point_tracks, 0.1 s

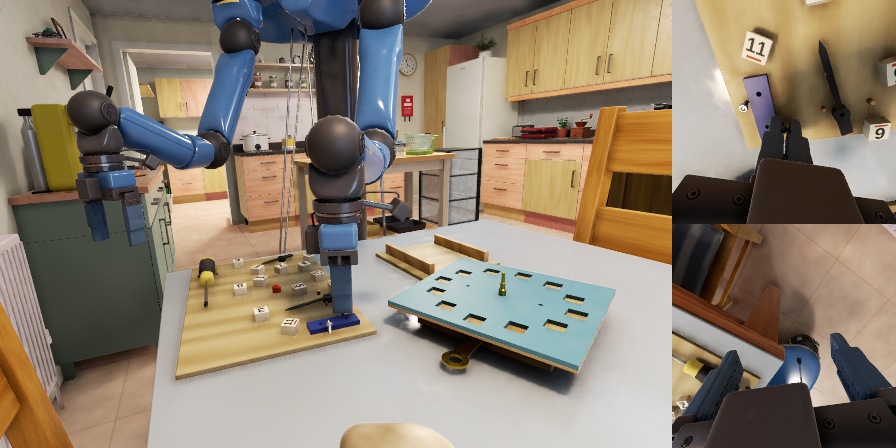R -412 23 676, 4 97 24, -91 -6 42, 94. L 9 113 521, 5 97 23, 4 -24 97, 7. Base. Camera 267, -5 -97 -24
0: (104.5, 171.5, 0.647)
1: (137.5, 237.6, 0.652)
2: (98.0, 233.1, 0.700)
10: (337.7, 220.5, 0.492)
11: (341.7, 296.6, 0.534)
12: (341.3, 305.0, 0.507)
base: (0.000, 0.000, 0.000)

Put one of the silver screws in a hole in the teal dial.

10: (337.3, 213.0, 0.490)
11: (341.2, 291.0, 0.528)
12: (341.2, 297.1, 0.508)
